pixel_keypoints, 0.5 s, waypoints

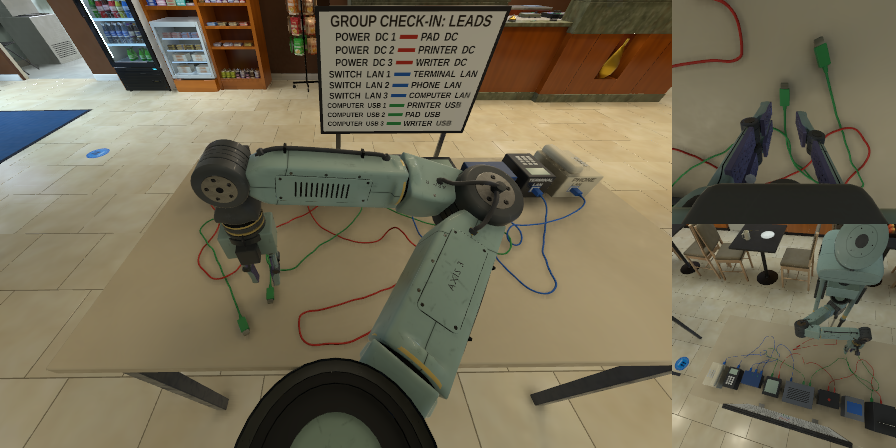R -147 102 498, 0 69 72, -99 12 -11, 31. Base. Head 0 46. Camera 1295, 0 -70 -72

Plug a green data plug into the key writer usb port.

R419544573444589560420596560 B500500500 E501500
